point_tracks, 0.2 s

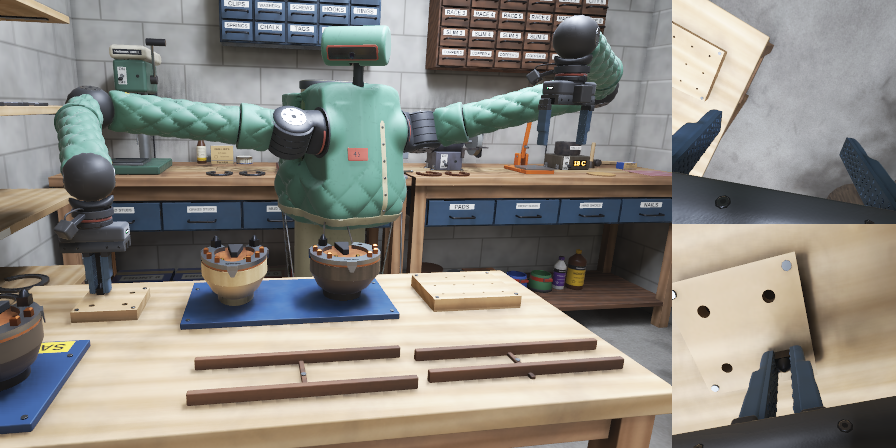R -448 118 912, -2 97 24, -99 2 -16, 13. L 495 -185 1047, -2 97 24, 90 -8 42, 110. Base. Camera 1198, 2 -97 -24
0: (93.2, 223.8, 0.884)
1: (108.7, 284.7, 0.915)
2: (90.2, 285.4, 0.909)
10: (569.1, 81.2, 1.018)
11: (581.8, 138.1, 1.075)
12: (540.0, 138.7, 1.020)
base: (0.000, 0.000, 0.000)

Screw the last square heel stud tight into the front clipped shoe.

0: (93.4, 213.7, 0.879)
1: (105.3, 275.3, 0.909)
2: (94.0, 275.7, 0.906)
